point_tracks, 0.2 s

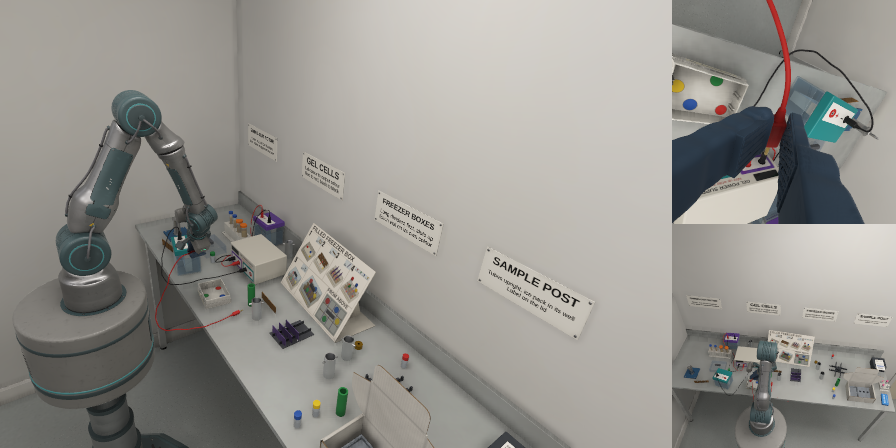R -532 97 1537, -40 47 79, -49 -83 25, 11. Base. Camera 1920, 8 -89 -45
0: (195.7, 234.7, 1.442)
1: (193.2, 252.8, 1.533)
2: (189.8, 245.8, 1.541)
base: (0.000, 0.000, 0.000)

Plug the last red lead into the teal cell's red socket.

0: (193.4, 229.7, 1.442)
1: (189.6, 245.2, 1.536)
2: (188.2, 240.3, 1.542)
